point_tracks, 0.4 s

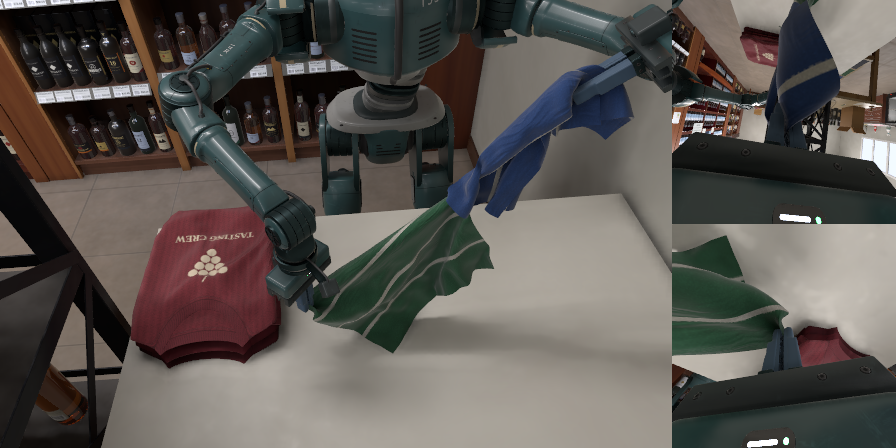R -55 141 893, 6 68 74, -61 61 -51, 3. L 321 -175 654, -78 45 44, 2 71 -70, 3. Base. Camera 1678, -6 -68 -73
0: (296.4, 259.9, 0.805)
1: (308.1, 297.2, 0.899)
2: (300.1, 305.9, 0.887)
10: (677.9, 33.6, 0.602)
11: (582.5, 94.6, 0.646)
12: (576.1, 85.4, 0.662)
base: (0.000, 0.000, 0.000)

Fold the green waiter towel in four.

0: (293.7, 263.3, 0.809)
1: (305.2, 300.6, 0.902)
2: (298.0, 308.3, 0.892)
10: (685.2, 25.2, 0.596)
11: (587.9, 86.7, 0.641)
12: (582.1, 78.6, 0.655)
